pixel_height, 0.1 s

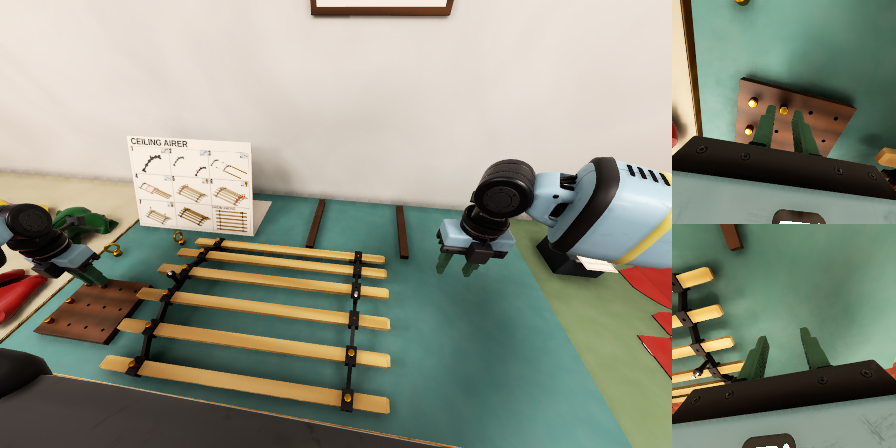R 254 405 281, 0 100 0, 99 0 -13, 44. L -624 508 318, 1 100 1, 99 -1 -11, 24. Base. Head 8 44. Camera 562, 0 69 72, 100 0 0

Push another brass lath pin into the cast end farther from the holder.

R453268158500500500500 L098282042500500500500 E501500
